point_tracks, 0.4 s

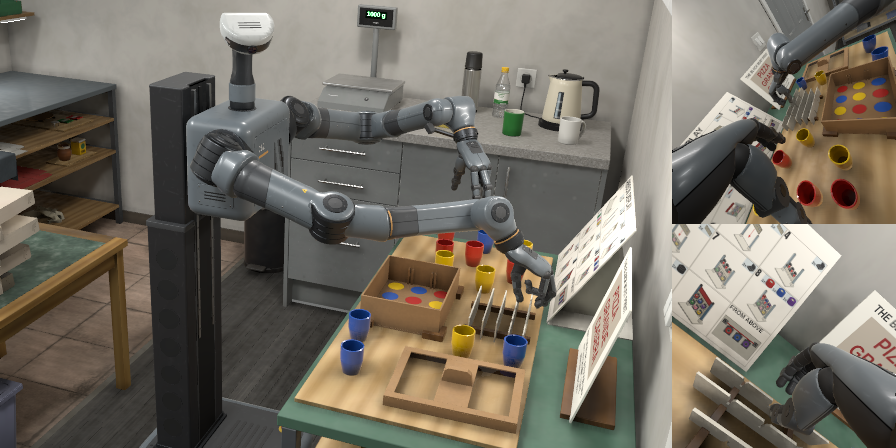R 436 167 1752, -5 93 37, 95 16 -27, 24, tips 17 27 123, 25 67 124, 6 67 124, -13 40 67. L 342 -80 2021, -6 92 38, -44 -36 82, 96, tips 17 13 122, 29 -106 123, 6 -107 125, -13 -40 67. Base. Camera 878, 5 -93 -37
0: (536.4, 248.3, 1.707)
1: (518.8, 295.3, 1.758)
2: (538.5, 298.8, 1.747)
3: (0.017, 0.027, 0.123)
4: (0.025, 0.067, 0.124)
5: (0.006, 0.067, 0.124)
6: (-0.013, 0.040, 0.067)
10: (472.3, 147.9, 1.976)
11: (454.0, 185.1, 2.069)
12: (479.9, 199.8, 1.974)
13: (0.017, 0.013, 0.122)
14: (0.029, -0.106, 0.123)
15: (0.006, -0.107, 0.125)
16: (-0.013, -0.040, 0.067)
base: (0.000, 0.000, 0.000)

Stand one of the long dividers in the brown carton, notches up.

0: (535.9, 252.9, 1.709)
1: (520.6, 300.1, 1.759)
2: (536.7, 302.9, 1.749)
3: (0.017, 0.031, 0.123)
4: (0.025, 0.063, 0.124)
5: (0.006, 0.063, 0.124)
10: (472.4, 148.0, 1.976)
11: (454.1, 185.1, 2.069)
12: (480.0, 199.9, 1.974)
